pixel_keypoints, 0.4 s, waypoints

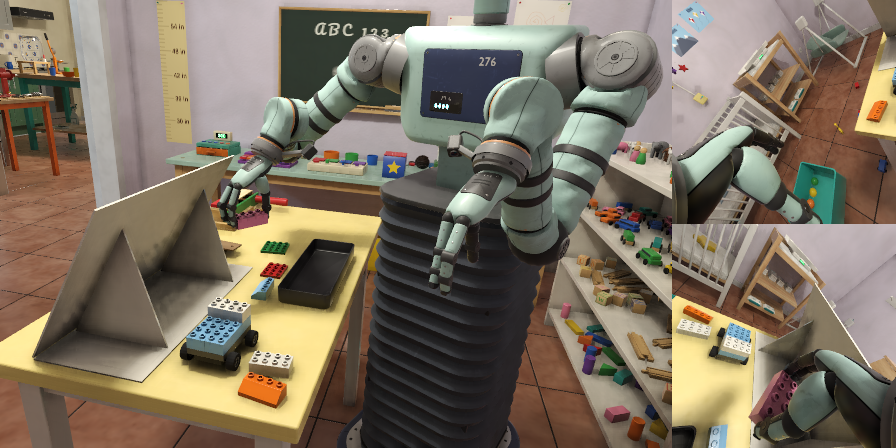R -165 -13 841, -2 94 33, -76 20 -61, 58, tips 13 4 105, 18 74 105, 3 74 105. L 142 51 519, -5 94 33, 61 -23 75, 81, tips 13 10 103, 18 -89 104, 3 -90 105. Base. Camera 457, 5 -94 -33

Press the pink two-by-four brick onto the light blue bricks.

R392403383414506367376508409t502530496i499481498m500489498 L635413500 B500500500
